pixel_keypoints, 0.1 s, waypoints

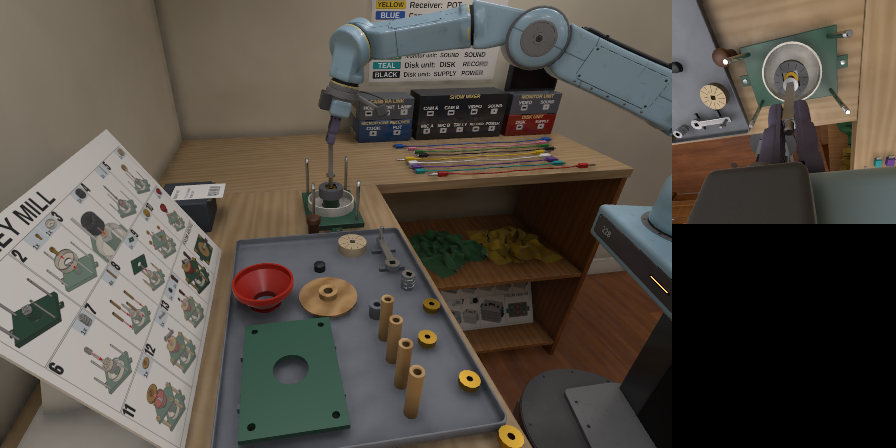R -11 -192 850, -25 86 45, -17 -50 85, 9. Camera 451, 0 -86 -50

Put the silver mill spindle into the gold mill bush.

R507294505495377508493373501
